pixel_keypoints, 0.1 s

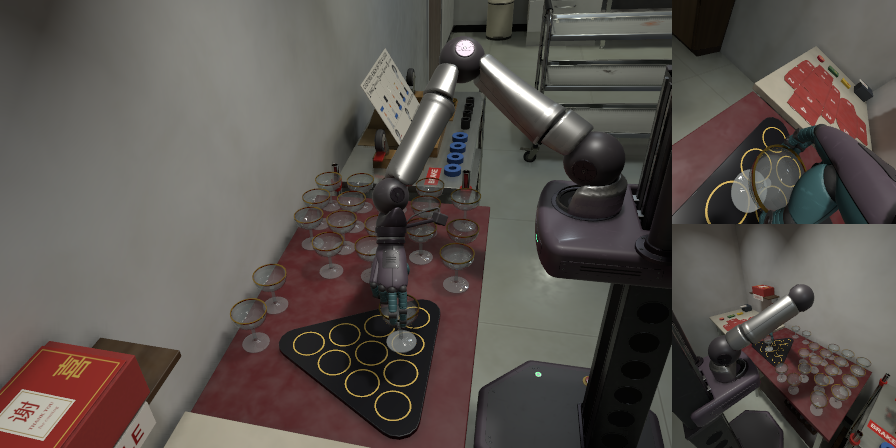R 134 177 1177, 10 83 56, -13 56 -81, 75, tips 15 3 125, 24 93 126, 6 92 125, -10 42 56, -22 42 51. Base. Camera 960, -9 -83 -56

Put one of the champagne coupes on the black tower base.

R556592448558640448559682455t501520499i500491501m500489499r500500501l500500500
